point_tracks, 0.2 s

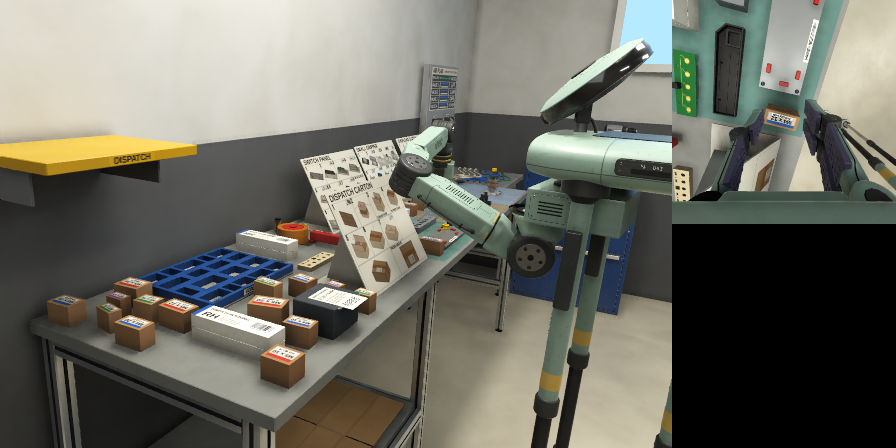R 343 -67 1796, -1 93 36, 96 11 -27, 51. Base. Camera 553, 4 -96 -26
0: (439.5, 168.4, 1.753)
1: (426.2, 202.0, 1.805)
2: (447.5, 204.0, 1.786)
base: (0.000, 0.000, 0.000)

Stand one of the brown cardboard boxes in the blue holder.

0: (437.5, 168.9, 1.763)
1: (423.7, 202.3, 1.812)
2: (444.9, 203.6, 1.804)
